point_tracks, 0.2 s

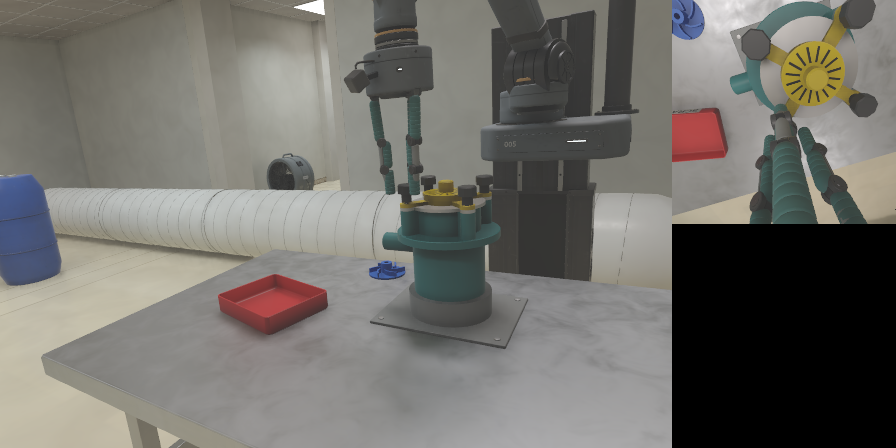R 110 -62 695, 10 97 23, 99 -7 -13, 33. Camera 1104, -9 -97 -23
0: (399.6, 104.9, 0.667)
1: (387.8, 184.8, 0.699)
2: (421.9, 182.0, 0.692)

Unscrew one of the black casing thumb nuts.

0: (399.9, 104.8, 0.667)
1: (389.3, 183.5, 0.709)
2: (420.9, 183.3, 0.681)
